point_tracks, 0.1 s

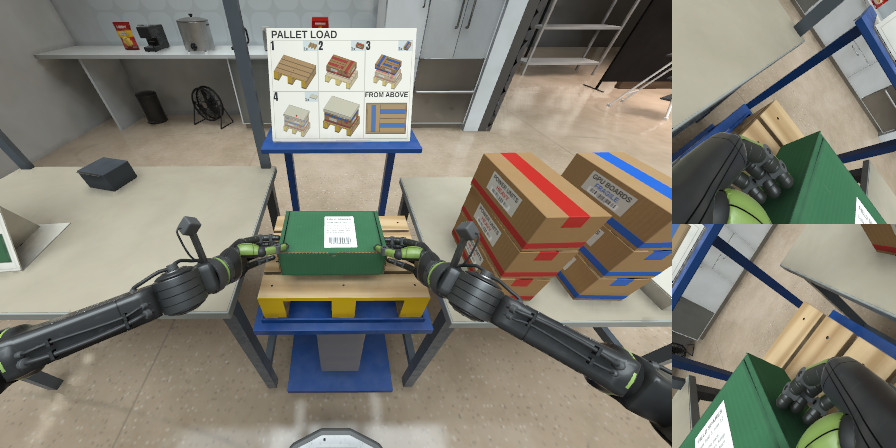R 110 51 584, -86 -16 48, 51 -17 84, 43, tips 16 24 123, 21 79 125, 4 85 126, -12 79 121, -28 75 109. L -134 46 584, 87 -15 47, 49 18 -85, 41, tips 15 -19 125, 21 -75 125, 4 -75 125, -12 -76 122, -27 -78 110. Base. Head 0 43. Camera 556, 0 -73 -68
0: (436.4, 256.7, 0.526)
1: (377.3, 248.4, 0.557)
2: (386.7, 241.8, 0.610)
3: (0.016, 0.024, 0.123)
4: (0.021, 0.079, 0.125)
5: (0.004, 0.085, 0.126)
6: (-0.012, 0.079, 0.121)
7: (-0.028, 0.075, 0.109)
10: (222.3, 253.1, 0.528)
11: (281.7, 246.0, 0.558)
12: (274.2, 239.6, 0.610)
13: (0.015, -0.019, 0.125)
14: (0.021, -0.075, 0.125)
15: (0.004, -0.075, 0.125)
16: (-0.012, -0.076, 0.122)
17: (-0.027, -0.078, 0.110)
base: (0.000, 0.000, 0.000)
head: (-0.001, 0.750)

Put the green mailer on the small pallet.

0: (432.0, 261.9, 0.541)
1: (375.7, 252.1, 0.574)
2: (382.3, 245.7, 0.614)
3: (0.015, 0.025, 0.124)
4: (0.021, 0.073, 0.125)
5: (0.004, 0.079, 0.125)
6: (-0.012, 0.077, 0.121)
7: (-0.027, 0.075, 0.109)
10: (229.7, 257.8, 0.544)
11: (286.2, 249.1, 0.575)
12: (280.8, 242.9, 0.614)
13: (0.014, -0.023, 0.124)
15: (0.005, -0.061, 0.122)
head: (0.000, 0.749)
